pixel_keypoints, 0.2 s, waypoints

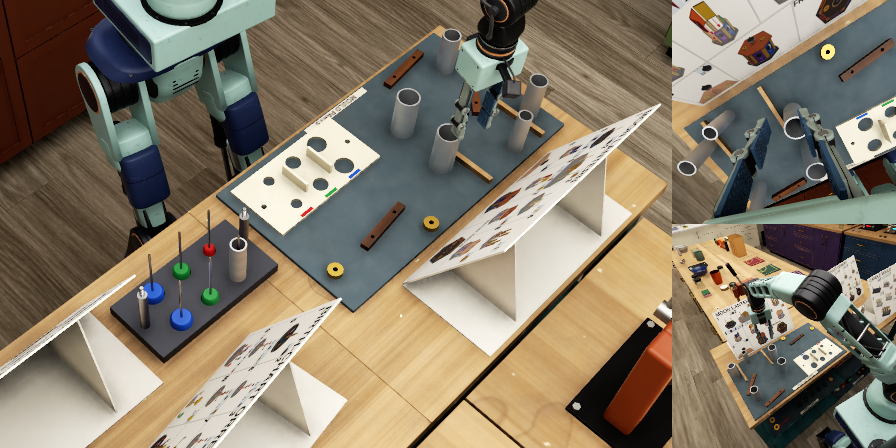R 234 -176 1859, -10 58 81, -85 38 -37, 43. Base. Camera 1539, 9 -58 -81

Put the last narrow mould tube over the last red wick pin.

R673260513672323512643342512 B500500500
